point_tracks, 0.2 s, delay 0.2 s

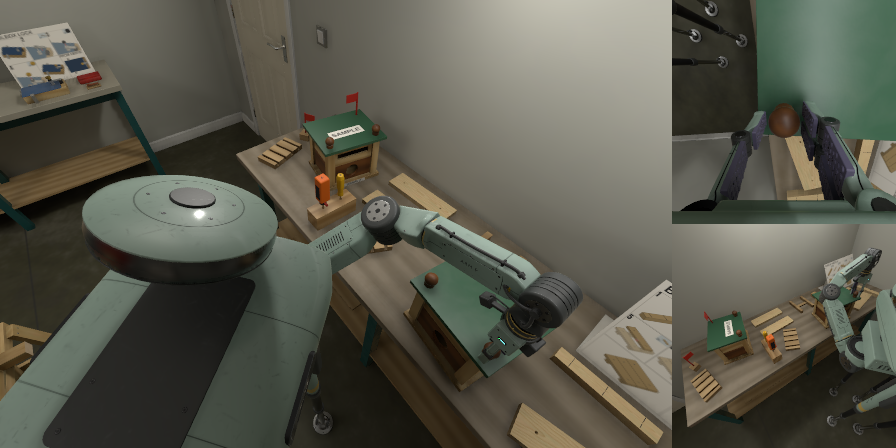R 350 281 694, 1 64 77, 84 -42 34, 43. Base. Camera 957, 0 -65 -76
0: (515.4, 328.1, 0.603)
1: (482.5, 356.8, 0.684)
2: (501.5, 341.1, 0.705)
base: (0.000, 0.000, 0.000)

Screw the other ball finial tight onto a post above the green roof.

0: (516.1, 328.0, 0.603)
1: (496.3, 363.6, 0.674)
2: (488.5, 334.7, 0.715)
